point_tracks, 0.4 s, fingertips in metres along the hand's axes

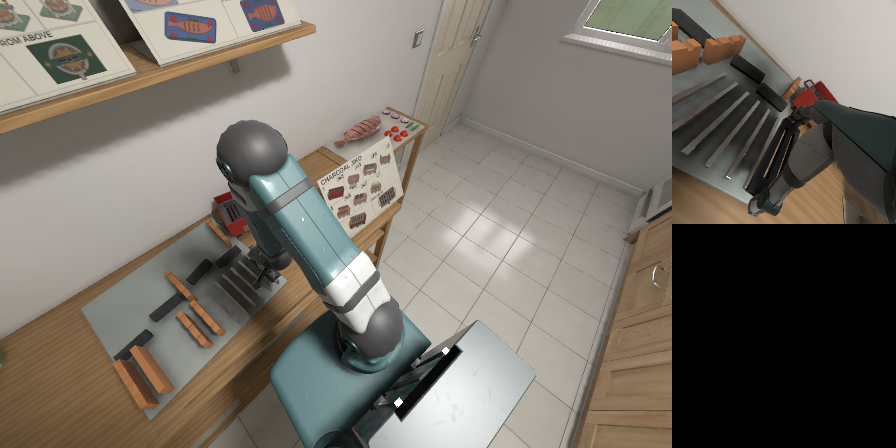R -253 153 869, -2 58 81, -73 -56 39, 96, tips 16 -22 117, 21 114 119, 4 114 121. Base. Head -38 53. Camera 896, 0 -60 -80
0: (254.9, 249.5, 0.772)
1: (273.5, 277.2, 0.847)
2: (253.2, 256.3, 0.892)
3 thumb: (0.016, -0.022, 0.117)
4 index: (0.021, 0.114, 0.119)
5 middle: (0.004, 0.114, 0.121)
base: (0.000, 0.000, 0.000)
head: (-0.664, 0.925)

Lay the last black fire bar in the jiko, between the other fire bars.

0: (255.1, 249.6, 0.770)
1: (273.7, 277.3, 0.845)
2: (253.3, 256.3, 0.890)
3 thumb: (0.014, -0.014, 0.120)
4 index: (0.020, 0.099, 0.124)
5 middle: (0.004, 0.105, 0.123)
base: (0.048, -0.002, -0.088)
